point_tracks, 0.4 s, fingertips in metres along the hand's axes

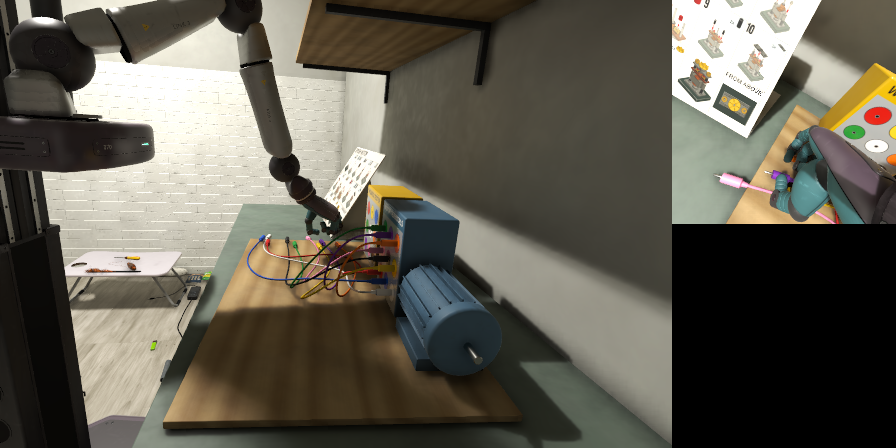R -37 35 1004, -9 89 45, 98 1 18, 9, tips 18 30 106, 18 64 108, 7 44 74, -10 40 66, -21 39 59. Base. Camera 1154, 6 -96 -26
0: (325.1, 196.5, 0.950)
1: (316.8, 235.4, 1.001)
2: (326.9, 235.4, 1.007)
3 thumb: (0.018, 0.030, 0.106)
4 index: (0.018, 0.064, 0.108)
5 middle: (0.007, 0.044, 0.074)
6 ring: (-0.010, 0.040, 0.066)
7 little: (-0.021, 0.039, 0.059)
base: (0.000, 0.000, 0.000)

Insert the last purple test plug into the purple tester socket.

0: (325.6, 205.4, 0.935)
1: (316.3, 241.2, 1.000)
2: (326.4, 241.2, 1.005)
3 thumb: (0.018, 0.029, 0.106)
6 ring: (-0.010, 0.040, 0.065)
